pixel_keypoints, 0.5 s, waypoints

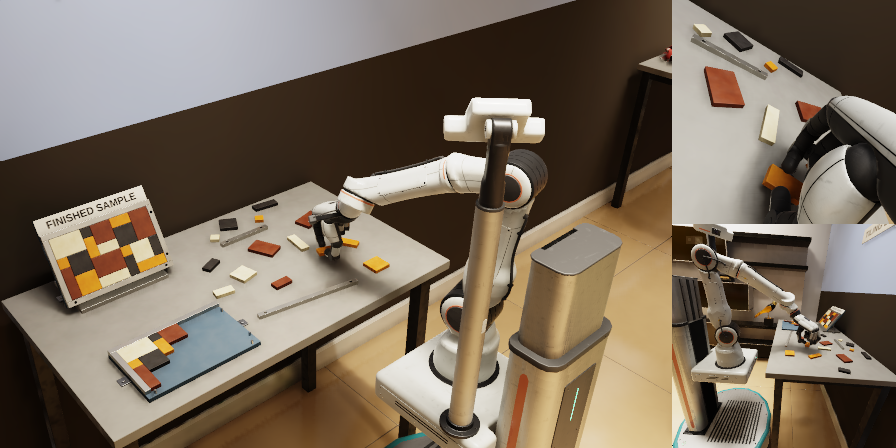R -27 75 2014, -4 82 57, -39 -54 75, 8, tips 24 45 155, 25 86 156, 9 63 89, -14 60 80, -31 59 72. Base. Camera 1982, 2 -86 -52

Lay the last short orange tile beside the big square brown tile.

R461495457462553462459546459t501510496i502491496m500499500r500502499l501500500 B500500500
